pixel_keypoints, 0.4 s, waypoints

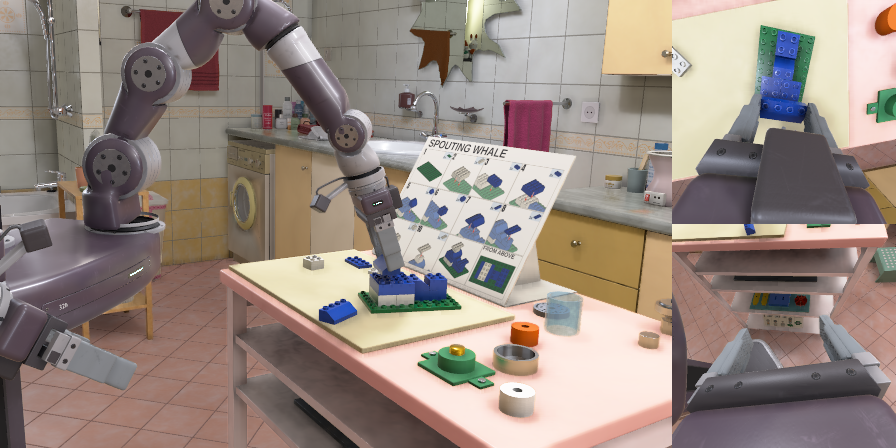R -255 144 723, 58 46 67, 71 12 -69, 94. L 90 55 1162, 30 92 26, 19 21 -96, 62. Base. Camera 391, 2 -98 -21

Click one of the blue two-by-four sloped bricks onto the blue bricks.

R159638500 L529451504555557508543541500
